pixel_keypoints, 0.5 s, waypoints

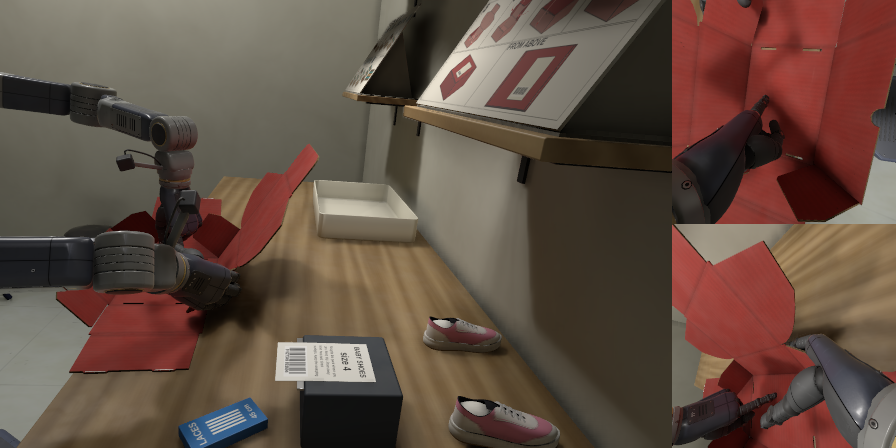R -228 68 762, -35 -11 93, 79 51 35, 96, tips 15 -13 123, 21 107 123, 4 106 125, -13 107 122, -28 105 102. L -368 43 924, -56 62 56, -60 -76 24, 0, tips 27 -84 88, 28 -151 86, 5 -40 64, -10 -38 59, -24 -37 55. Base. Camera 1193, 9 -95 -30

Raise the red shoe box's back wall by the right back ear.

R376575504329562494396580502t500500500i500498501m500500500r500500500l500500500 L346478499323525500327536500t500500500i498514518m500500500r500500500l500501501 B500500500
